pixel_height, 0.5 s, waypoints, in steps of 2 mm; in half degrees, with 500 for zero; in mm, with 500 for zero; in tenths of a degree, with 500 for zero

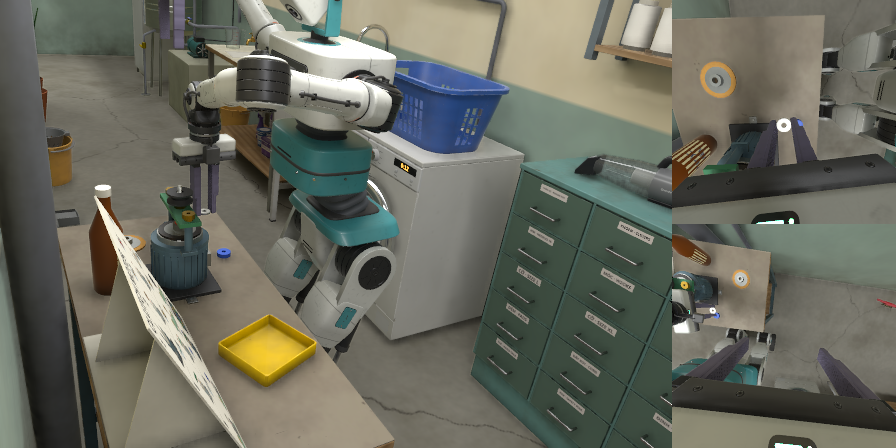R -390 226 1462, 0 100 0, -48 0 88, 128. L -243 549 1174, 1 100 0, 81 -1 59, 25. Base. Camera 1432, 5 43 90, 99 -11 0

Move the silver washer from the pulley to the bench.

R170037603 L201232401500513501476
